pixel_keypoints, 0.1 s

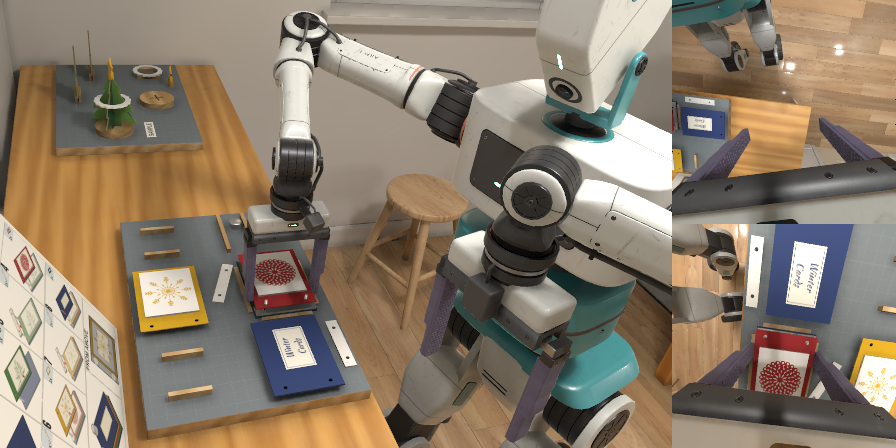R -96 113 1157, -12 82 55, -94 8 -34, 107. L 153 179 733, -13 83 55, 56 52 -65, 128. Base. Camera 792, 12 -83 -55

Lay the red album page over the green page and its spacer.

R451513501478590500412601502 L662615500
